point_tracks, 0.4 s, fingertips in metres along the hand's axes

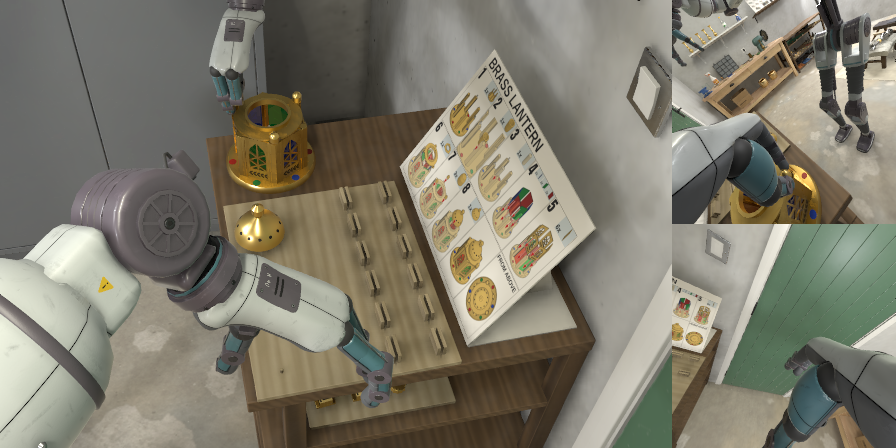R -36 142 778, -2 66 75, 99 11 -7, 119, tips 21 -14 152, 30 130 154, 6 130 155. L -191 -231 1486, -1 66 75, 12 -74 66, 1, tips 22 -42 153, 24 -74 155, 9 -54 87. Base. Camera 1109, 2 -66 -75
0: (296.5, 294.9, 0.689)
1: (228.6, 359.6, 0.783)
2: (369.4, 377.3, 0.773)
3 thumb: (0.021, -0.014, 0.152)
4 index: (0.030, 0.130, 0.154)
5 middle: (0.006, 0.130, 0.155)
10: (226.5, 45.4, 1.396)
11: (233.3, 95.2, 1.493)
12: (231.0, 102.5, 1.479)
13 thumb: (0.022, -0.042, 0.153)
14 index: (0.024, -0.074, 0.155)
15 middle: (0.009, -0.054, 0.087)
base: (0.000, 0.000, 0.000)

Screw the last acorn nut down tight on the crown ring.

0: (297.2, 295.5, 0.689)
1: (229.2, 359.9, 0.784)
2: (369.9, 377.6, 0.774)
10: (227.0, 46.2, 1.395)
11: (236.3, 96.6, 1.491)
12: (228.6, 101.9, 1.480)
13 thumb: (0.023, -0.062, 0.146)
14 index: (0.028, -0.054, 0.147)
15 middle: (0.009, -0.054, 0.081)
